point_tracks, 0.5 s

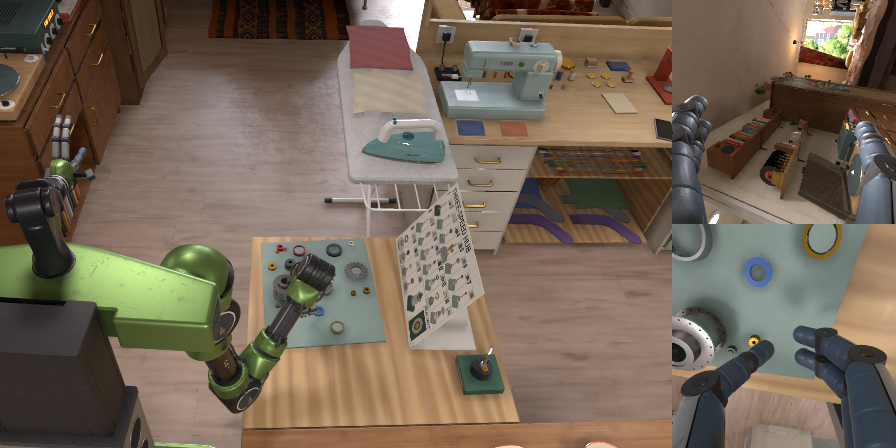R -92 227 1672, -7 70 71, 38 68 -63, 17, tips 0 -17 146, 12 17 147, -12 17 147. L -696 -229 1599, 5 -90 43, -6 43 90, 126, tips 0 75 145, 12 -74 147, -12 -74 147. Base. Camera 2203, 7 -70 -71
0: (303.1, 277.3, 1.587)
1: (299.3, 299.8, 1.684)
2: (304.0, 310.0, 1.660)
3: (0.000, -0.017, 0.146)
4: (0.012, 0.017, 0.147)
5: (-0.012, 0.017, 0.147)
10: (61.1, 175.6, 1.546)
11: (81.0, 151.3, 1.664)
12: (62.4, 120.3, 1.533)
13: (0.000, 0.075, 0.145)
14: (0.012, -0.074, 0.147)
15: (-0.012, -0.074, 0.147)
base: (0.000, 0.000, 0.000)

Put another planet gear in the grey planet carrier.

0: (286.0, 278.7, 1.643)
1: (281.1, 301.3, 1.737)
2: (289.8, 309.1, 1.720)
3: (0.000, -0.017, 0.145)
10: (61.0, 175.7, 1.546)
11: (81.0, 151.3, 1.664)
12: (62.3, 120.3, 1.533)
